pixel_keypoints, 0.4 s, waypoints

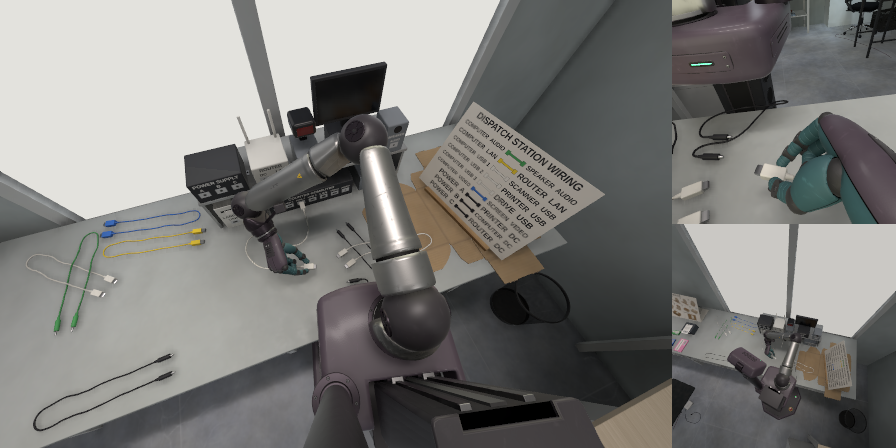R -91 123 716, 67 38 64, -2 87 -49, 4, tips 15 34 124, 16 60 125, 7 45 63, -10 42 57, -22 41 51. Base. Head -6 61. Camera 752, 0 -49 -87

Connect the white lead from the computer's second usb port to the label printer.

R411551456446545486448551493t502523491i504479491m500500500r500500500l500500500 B500500500
